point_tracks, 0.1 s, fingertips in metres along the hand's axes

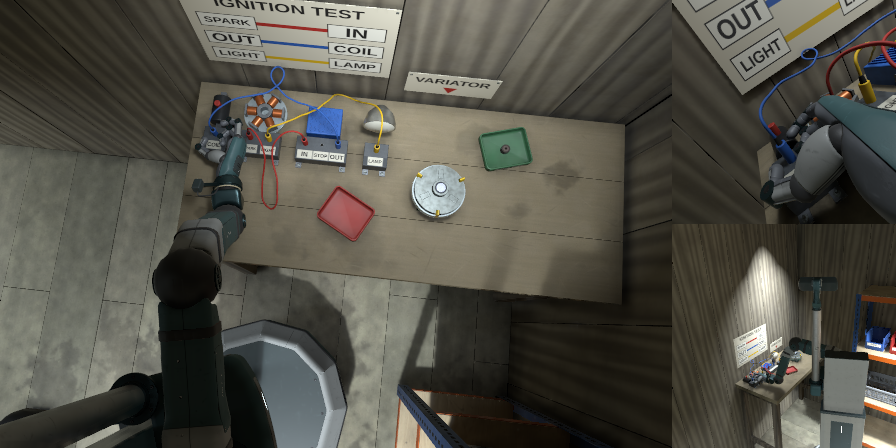R -289 -221 1236, -65 -65 40, 73 -67 9, 26, tips 16 19 106, 16 75 107, 6 43 74. Base. Camera 1222, -1 -17 -98
0: (240.3, 159.2, 1.188)
1: (203.0, 134.4, 1.234)
2: (217.8, 121.4, 1.238)
3 thumb: (0.016, 0.019, 0.106)
4 index: (0.016, 0.075, 0.107)
5 middle: (0.006, 0.043, 0.074)
base: (0.000, 0.000, 0.000)

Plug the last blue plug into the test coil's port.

0: (241.0, 160.3, 1.187)
1: (203.7, 135.4, 1.232)
2: (218.5, 122.4, 1.236)
5 middle: (0.006, 0.044, 0.074)
